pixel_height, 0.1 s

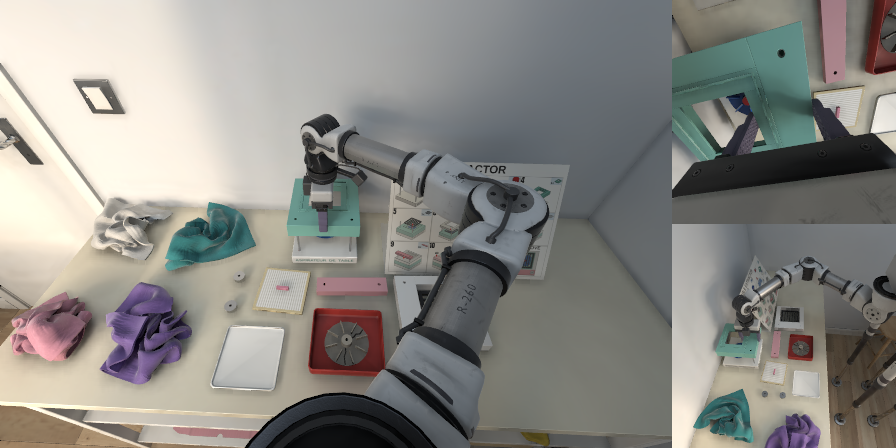R -30 526 542, 0 100 -1, -2 -1 -100, 72. Base. Head 2 46. Camera 678, 0 72 70, 100 0 0

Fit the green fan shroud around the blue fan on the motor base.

R323219136500500500489 E500500
